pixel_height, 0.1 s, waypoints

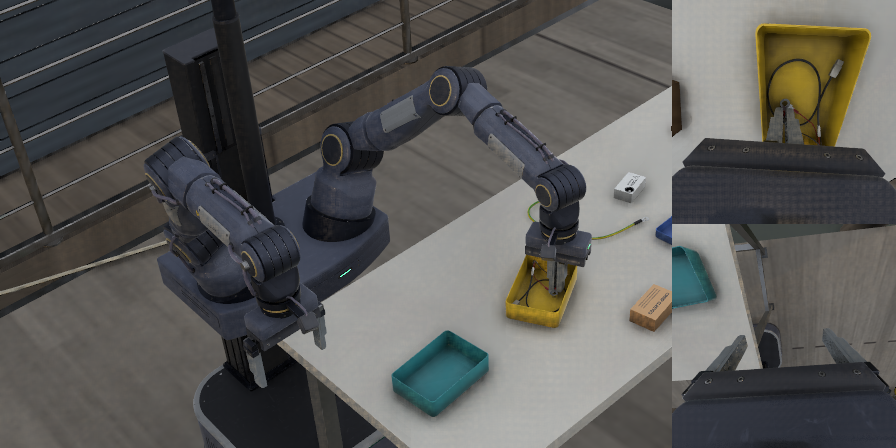R -198 1169 1175, 0 100 0, -78 0 -63, 110. L 280 1306 1462, 0 100 0, -89 0 45, 3. Camera 1329, -6 61 79, 99 11 0

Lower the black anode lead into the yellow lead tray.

R289359159500500500500 L552291022499500500497
